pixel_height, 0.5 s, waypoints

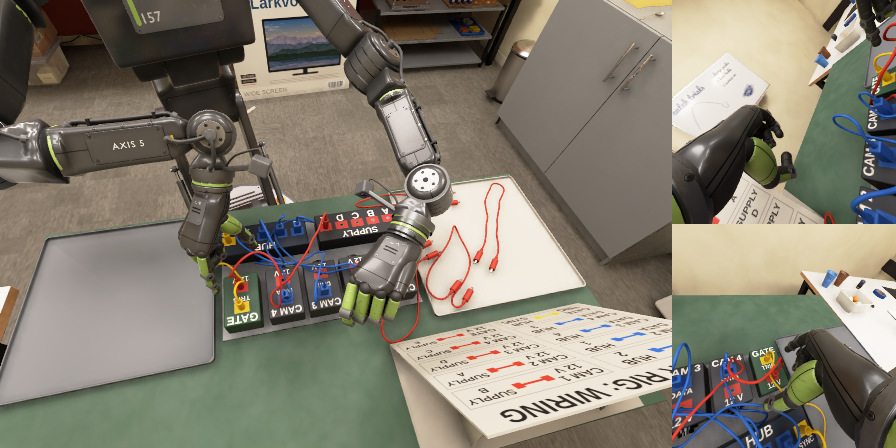R -155 503 252, 27 95 -14, -50 2 -87, 57, tips 15 -3 125, 15 96 126, 6 43 74, -10 40 66, -21 39 60. L 62 478 153, -13 84 -53, 60 49 63, 13, tips 17 -27 107, 17 -67 108, 6 -43 75, -10 -40 66, -21 -39 60. Base. Camera 625, 4 82 56, 100 -5 0

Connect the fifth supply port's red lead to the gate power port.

R268263110486503477491t500506500i500493500m500500500r500500499l500500500 L360317147500500500501t500500500i499500500m500500500r500500500l500500500 B500500500
